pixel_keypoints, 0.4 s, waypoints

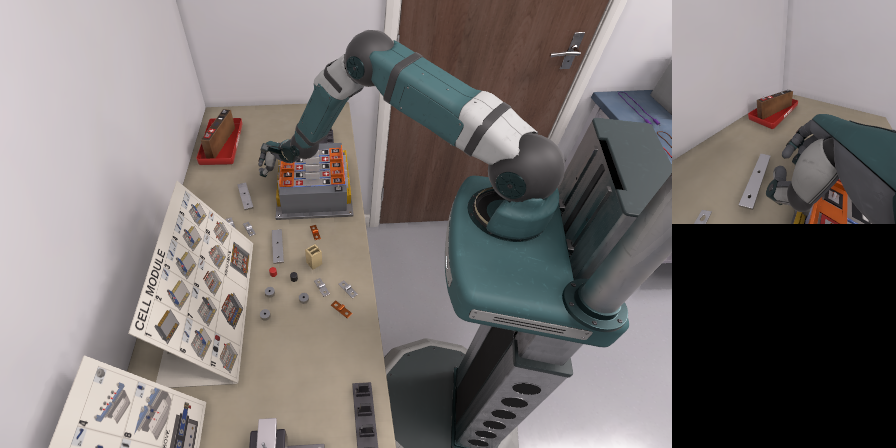R -233 -166 1249, -57 63 53, -18 -73 66, 7, tips 17 30 106, 18 61 107, 6 43 74. Base. Camera 936, -1 -67 -74

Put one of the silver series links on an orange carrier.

R416417487398464483396459478t500501500i500502500m500500501 B500500500
